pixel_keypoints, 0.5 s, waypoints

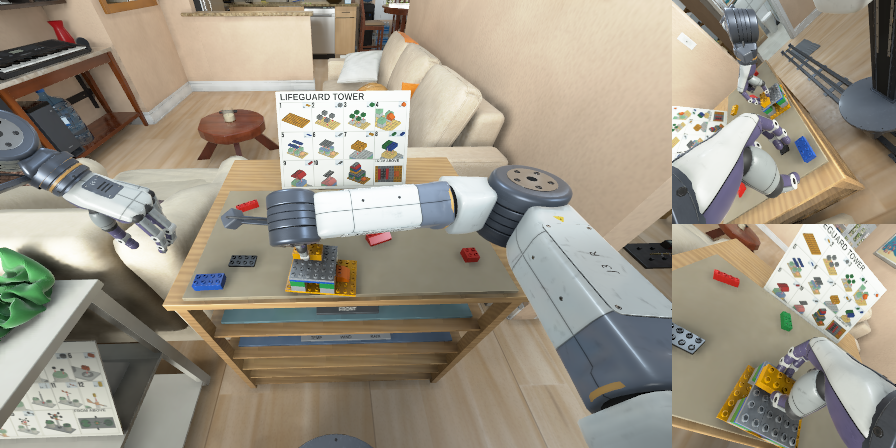R -62 53 555, 1 69 72, 9 -72 69, 25, tips 15 26 124, 23 66 125, 5 66 125, -10 43 57, -22 41 51. L -352 36 470, 0 71 70, -100 0 1, 43, tips 15 -18 124, 24 -76 126, 7 -76 125, -10 -40 66, -21 -40 59. Base. Head 0 45. Camera 522, 0 -71 -71

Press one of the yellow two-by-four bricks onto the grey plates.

R465473501469548493473520505t500495500i500506500m500506500r500500501l500500500 L272451506298526504328527504t500501500i501499500m500500500r500500499l500500500 B500500500
